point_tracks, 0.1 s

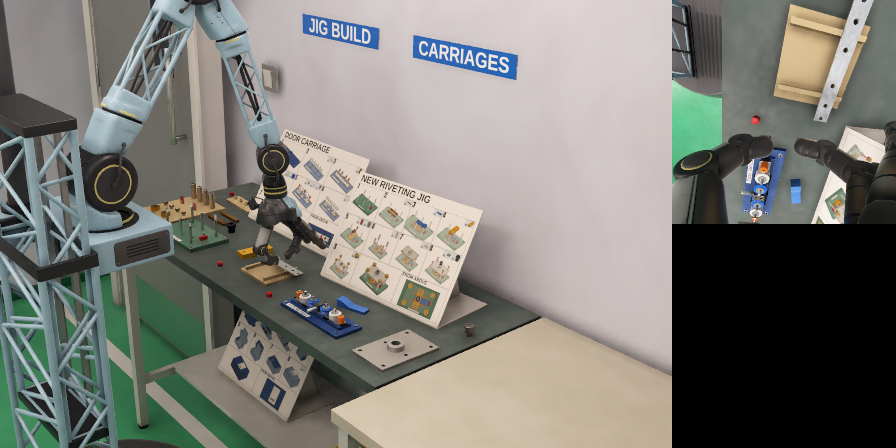R -141 93 2306, 6 94 33, 69 -28 67, 24, tips 0 -25 158, 30 124 157, 0 23 160, -30 122 159. Base. Camera 1011, 0 -93 -36
0: (276.9, 215.3, 2.267)
1: (274.5, 261.6, 2.292)
2: (287.0, 256.4, 2.321)
3: (0.000, -0.025, 0.158)
4: (0.030, 0.124, 0.157)
5: (0.000, 0.023, 0.160)
6: (-0.030, 0.122, 0.159)
base: (0.000, 0.000, 0.000)

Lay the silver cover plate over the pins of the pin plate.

0: (272.4, 209.0, 2.321)
1: (269.0, 253.9, 2.350)
2: (281.6, 249.0, 2.378)
3: (0.000, -0.026, 0.158)
5: (0.000, 0.022, 0.160)
6: (-0.030, 0.125, 0.157)
